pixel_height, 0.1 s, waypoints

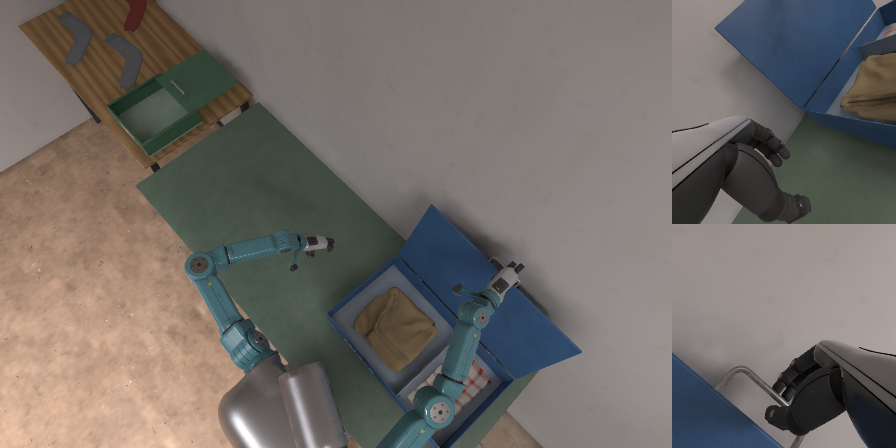R 603 1314 436, 56 67 48, 51 -74 44, 15, tips 15 31 124, 21 61 125, 4 61 125. L 11 1594 592, 13 99 5, -93 14 -35, 51, tips 15 -14 125, 21 -80 125, 4 -79 125. Base. Camera 1827, 4 91 41, 100 -4 0

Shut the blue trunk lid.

R509270513500500501490t500505500i500494500m500493500 L320251233500499501501t500501500i500499500m500500500 B499500500
